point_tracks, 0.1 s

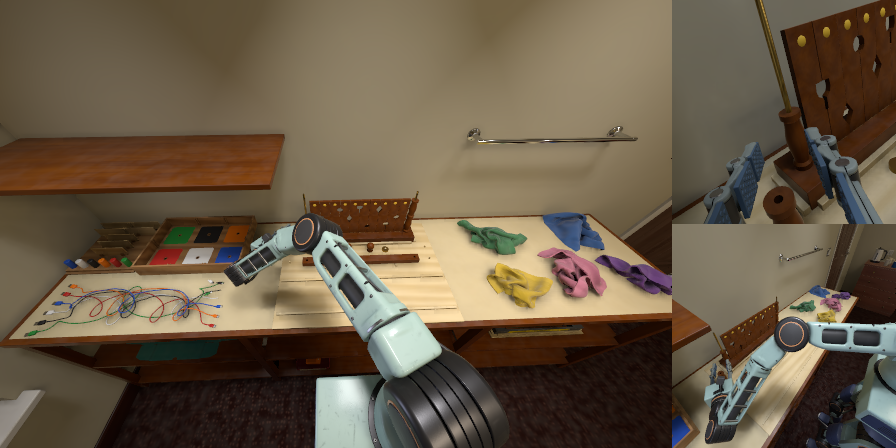R -182 29 929, 46 -45 77, 88 33 -33, 46. Base. Camera 814, 0 -71 -70
0: (271.7, 245.2, 0.837)
1: (284.7, 227.3, 0.940)
2: (297.8, 232.8, 0.918)
base: (0.000, 0.000, 0.000)

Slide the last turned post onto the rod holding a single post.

0: (273.2, 254.0, 0.818)
1: (280.1, 234.1, 0.923)
2: (295.1, 237.4, 0.910)
